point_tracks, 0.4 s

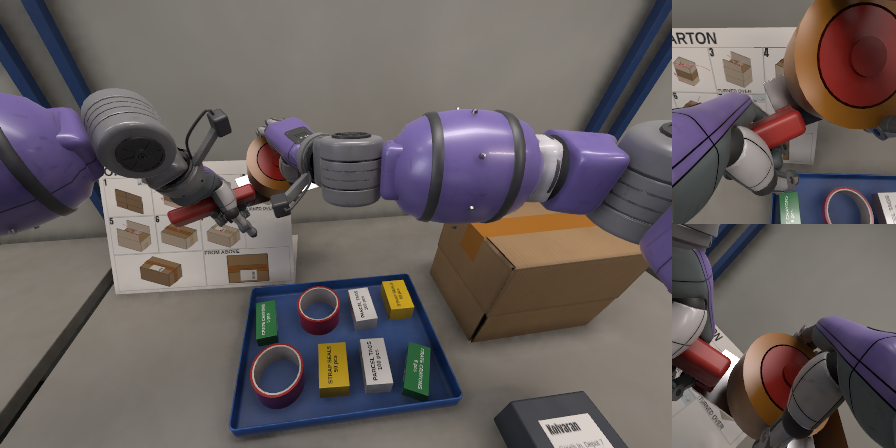R -99 -101 473, -28 23 93, -47 -88 8, 96, tips 15 -11 123, 21 115 119, 4 108 125, -13 102 122. L -152 5 463, 48 72 50, 43 31 -85, 0, tips 15 -33 124, 18 -38 91, 5 -38 69, -10 -35 63. Base. Head -8 37. Camera 513, 0 -80 -60
0: (287.0, 129.1, 0.361)
1: (294.5, 194.9, 0.469)
2: (265.3, 139.0, 0.478)
3: (0.015, -0.011, 0.123)
4: (0.021, 0.115, 0.119)
5: (0.004, 0.108, 0.125)
6: (-0.013, 0.102, 0.122)
10: (197.3, 170.2, 0.403)
11: (249.1, 227.9, 0.455)
12: (247.4, 224.3, 0.472)
13: (0.015, -0.033, 0.124)
14: (0.018, -0.038, 0.091)
15: (0.005, -0.038, 0.069)
16: (-0.010, -0.035, 0.063)
base: (0.000, 0.000, 0.000)
head: (-0.139, 0.645)

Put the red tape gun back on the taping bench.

0: (286.0, 128.6, 0.361)
1: (293.1, 193.6, 0.468)
2: (265.4, 139.2, 0.477)
3: (0.018, 0.021, 0.125)
4: (0.020, 0.080, 0.127)
5: (0.004, 0.081, 0.125)
6: (-0.012, 0.096, 0.122)
10: (197.8, 170.7, 0.402)
11: (253.0, 235.6, 0.425)
12: (245.2, 218.8, 0.501)
13: (0.015, -0.001, 0.124)
14: (0.021, -0.101, 0.124)
15: (0.004, -0.081, 0.123)
16: (-0.012, -0.081, 0.120)
